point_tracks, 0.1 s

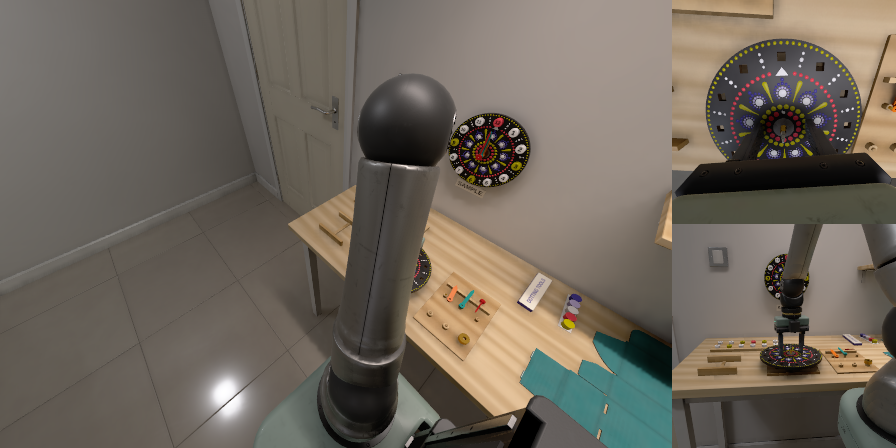R 187 109 760, 0 70 71, 77 46 -45, 60. Base. Camera 672, 0 -70 -72
0: (402.7, 232.1, 0.674)
1: (384.0, 251.5, 0.778)
2: (406.6, 264.9, 0.742)
base: (0.000, 0.000, 0.000)

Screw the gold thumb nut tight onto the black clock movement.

0: (402.9, 231.3, 0.672)
1: (384.2, 250.9, 0.776)
2: (406.8, 264.3, 0.740)
